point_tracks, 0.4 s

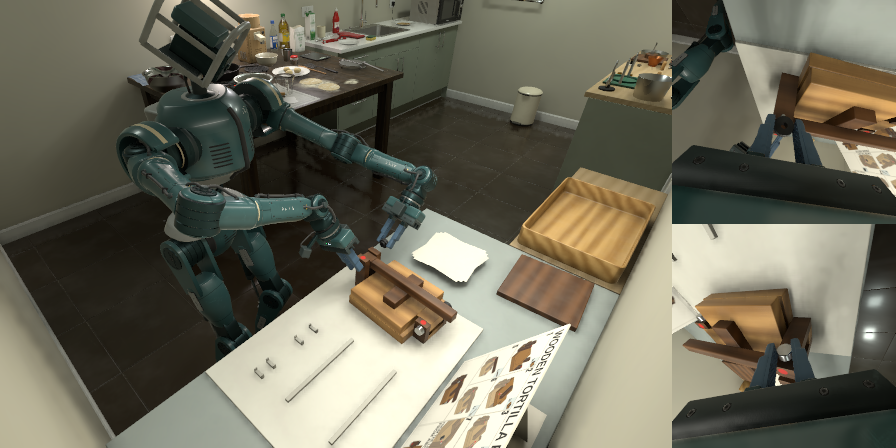R 51 112 1064, 52 73 45, -61 -5 79, 21. L 142 50 1118, -52 85 2, 68 43 -60, 26. Base. Camera 824, 1 -81 -59
0: (330.6, 232.5, 1.010)
1: (358.6, 265.4, 1.048)
2: (348.9, 263.4, 1.080)
10: (407.1, 204.5, 1.115)
11: (391.0, 244.2, 1.104)
12: (378.9, 236.8, 1.132)
base: (0.000, 0.000, 0.000)

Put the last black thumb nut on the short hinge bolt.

0: (332.0, 231.7, 1.013)
1: (358.7, 264.2, 1.054)
2: (351.3, 262.7, 1.079)
10: (407.0, 204.5, 1.115)
11: (387.5, 242.1, 1.112)
12: (382.2, 238.8, 1.124)
